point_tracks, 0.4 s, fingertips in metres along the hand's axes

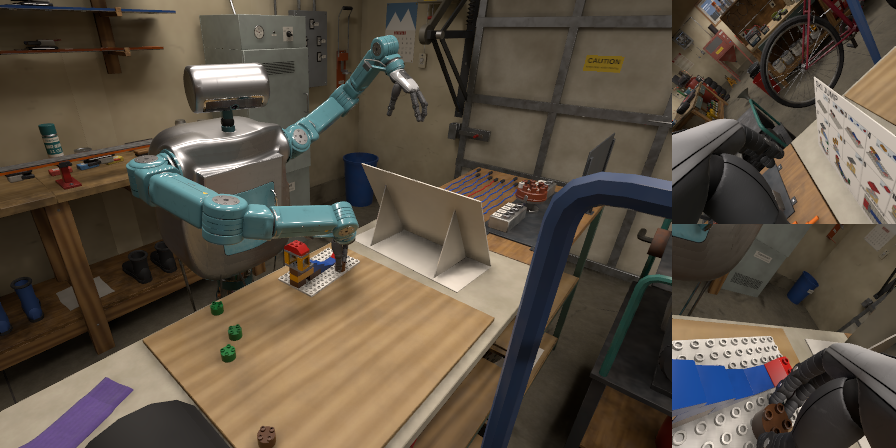R 13 114 1139, -1 89 46, 15 -45 88, 24, tips 15 26 124, 24 65 125, 7 65 125. L 220 -350 1254, 0 89 45, -73 -31 61, 96, tips 15 12 123, 21 -106 124, 4 -106 125. Base. Camera 657, 1 -89 -45
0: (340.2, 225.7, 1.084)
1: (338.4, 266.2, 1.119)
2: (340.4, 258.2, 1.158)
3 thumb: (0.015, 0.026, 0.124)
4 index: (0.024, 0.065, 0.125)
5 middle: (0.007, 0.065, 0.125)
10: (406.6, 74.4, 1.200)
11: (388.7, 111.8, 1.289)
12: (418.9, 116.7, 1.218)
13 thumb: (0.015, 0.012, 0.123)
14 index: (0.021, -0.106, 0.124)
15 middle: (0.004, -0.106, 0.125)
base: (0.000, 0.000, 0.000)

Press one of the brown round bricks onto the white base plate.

0: (339.9, 226.3, 1.086)
1: (338.4, 265.4, 1.128)
2: (339.8, 260.1, 1.154)
3 thumb: (0.017, 0.051, 0.116)
4 index: (0.022, 0.053, 0.121)
5 middle: (0.006, 0.052, 0.120)
10: (406.7, 74.5, 1.200)
11: (388.8, 111.8, 1.289)
12: (419.0, 116.8, 1.218)
